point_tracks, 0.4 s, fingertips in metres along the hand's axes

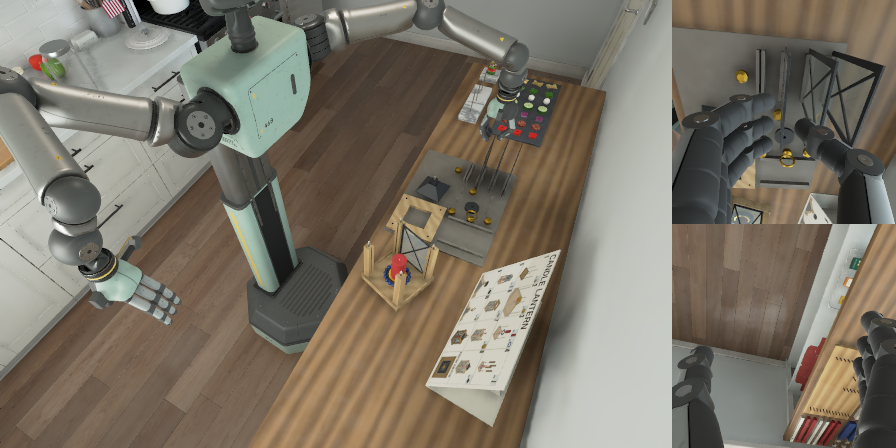R -419 172 861, 6 61 79, 98 10 -15, 126, tips 0 -75 145, 23 74 147, 0 74 147, -23 74 147. L 551 -310 1408, 7 60 79, 88 34 -33, 18, tips 0 19 145, 23 -17 146, 0 -17 147, -23 -17 147. Base. Camera 1188, -6 -60 -80
0: (109.5, 275.7, 0.766)
1: (107.1, 299.8, 0.872)
2: (169.7, 308.6, 0.850)
3 thumb: (0.000, -0.075, 0.145)
4 index: (0.023, 0.074, 0.147)
5 middle: (0.000, 0.074, 0.147)
6 ring: (-0.023, 0.074, 0.147)
10: (502.5, 104.8, 1.312)
11: (499.0, 135.2, 1.401)
12: (487.9, 132.2, 1.414)
13 thumb: (0.000, 0.019, 0.145)
14 index: (0.023, -0.017, 0.146)
15 middle: (0.000, -0.017, 0.147)
16 ring: (-0.023, -0.017, 0.147)
base: (0.000, 0.000, 0.000)

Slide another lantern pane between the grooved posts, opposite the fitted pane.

0: (109.4, 275.9, 0.766)
1: (107.0, 300.0, 0.872)
2: (169.5, 308.8, 0.850)
10: (500.2, 112.6, 1.342)
11: (496.8, 141.8, 1.431)
12: (486.0, 138.8, 1.443)
